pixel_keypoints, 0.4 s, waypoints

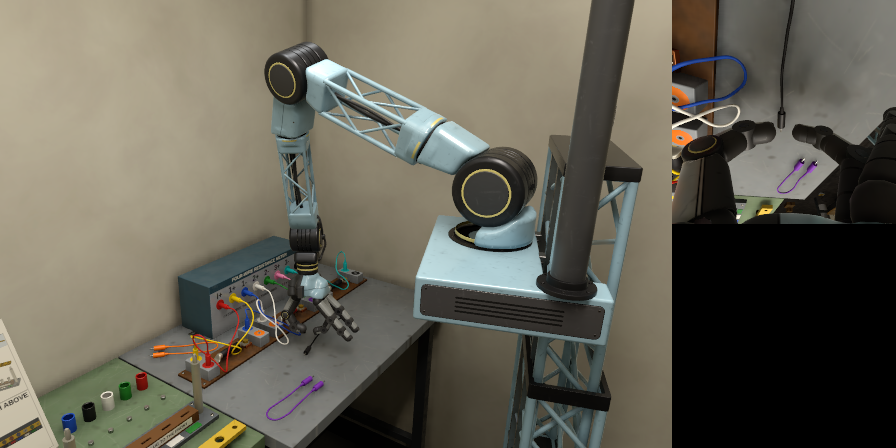R -74 308 1515, 3 99 17, 95 3 -30, 19, tips 0 -22 157, 30 125 157, 0 20 160, -30 122 159. Base. Camera 832, 1 -95 -32

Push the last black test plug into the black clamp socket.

R472603502469663502479665503t500500500i500500500m500500500r500504496 B500500500
